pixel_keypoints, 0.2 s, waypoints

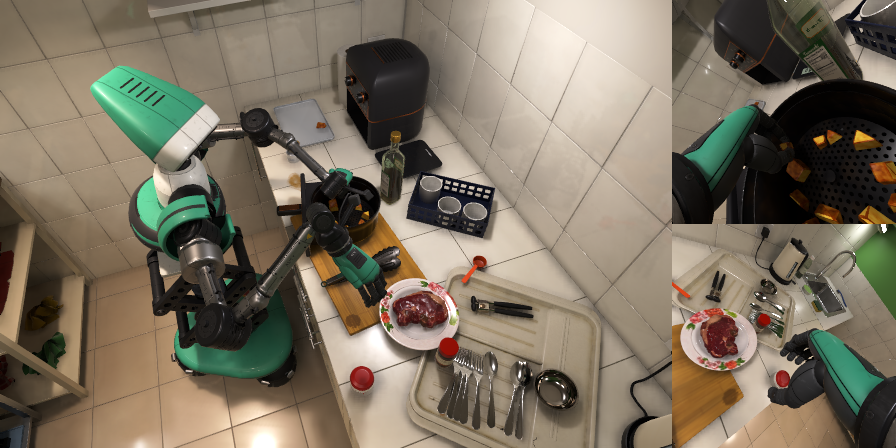R 67 146 990, 3 63 77, 81 43 -39, 54, tips 15 12 124, 21 81 126, 4 81 126, -12 82 122, -27 84 109. L 21 -105 1409, -9 45 89, -29 84 -46, 2, tips 16 -36 124, 16 -60 126, 7 -45 63, -10 -43 56, -22 -42 51. Base. Camera 1123, -4 -63 -77

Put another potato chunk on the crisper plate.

R528547499516580498539601501t500500500i500500500r500500500l500500500 L509437526505467526506463522t501494499i501505499m499501503r500501503l501501503 B500501500
